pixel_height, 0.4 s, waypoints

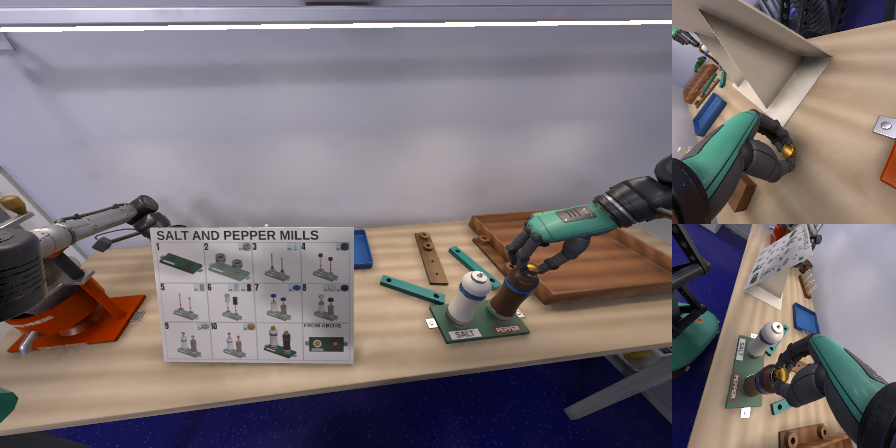R 377 336 297, 1 100 -1, -95 1 31, 14, tips 14 33 123, 25 61 124, 7 63 125, -11 43 56, -22 42 51. L -411 496 409, 0 100 0, -90 0 43, 15, tips 14 -30 124, 23 -62 125, 6 -59 125, -10 -43 56, -22 -42 51. Base. Camera 511, -1 60 80, 100 2 0

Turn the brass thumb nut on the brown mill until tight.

R531266175500501500487t500499500i500501500m500501500r500500500l500500500 L192278014500500500485t500490498i499508497m500503499r500500500l500500500 B500500500
